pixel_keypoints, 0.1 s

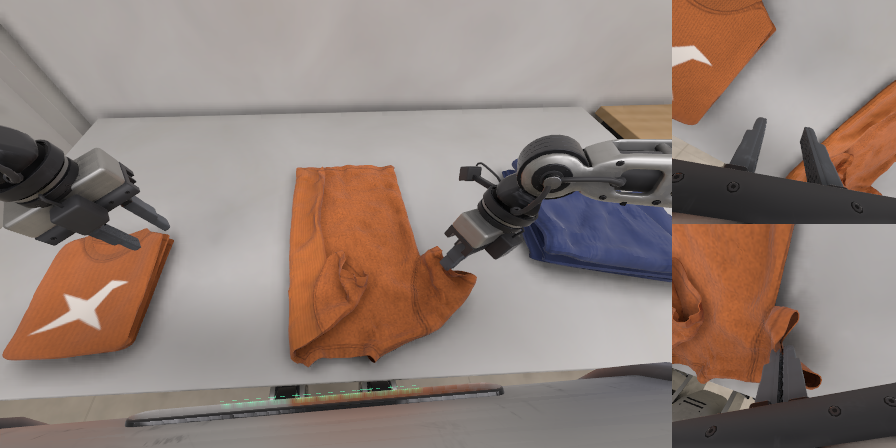R 205 68 446, -24 65 72, 86 -20 46, 2. L -288 12 375, 17 46 87, 79 -60 16, 39. Base. Head -4 55. Camera 1275, 0 -57 -82

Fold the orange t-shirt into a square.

R655476446603548461609545455 L218439500 B500500500 E500500
